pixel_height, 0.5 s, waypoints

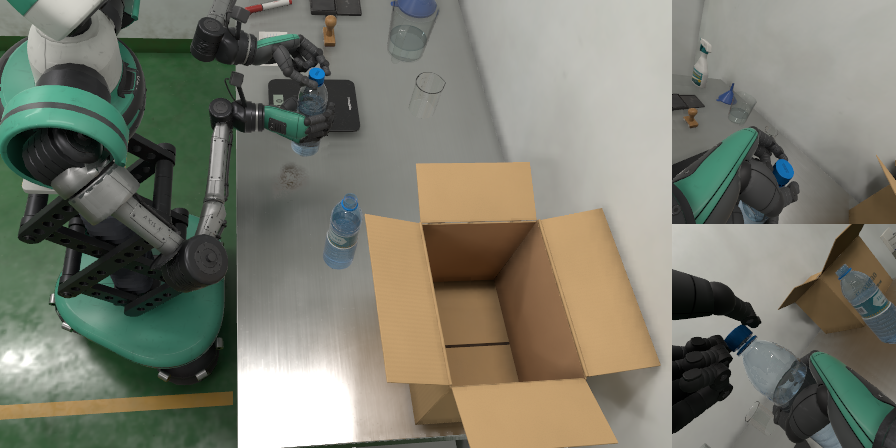R 75 956 883, 76 7 65, 65 -6 -76, 14, tips 15 29 120, 19 62 122, 5 55 119, -12 64 120, -28 71 108. L 52 853 854, 77 41 -48, -53 1 -85, 19, tips 18 -25 123, 16 -70 124, 6 -47 67, -10 -41 58, -22 -41 53. Camera 1126, 9 85 52, 99 -10 0

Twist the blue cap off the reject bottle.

R322100171500471501486t505542480i501480494m500500500r500500500l501496500 L316076271500545501509t497506501i498494501m500503507r500501507l500501505
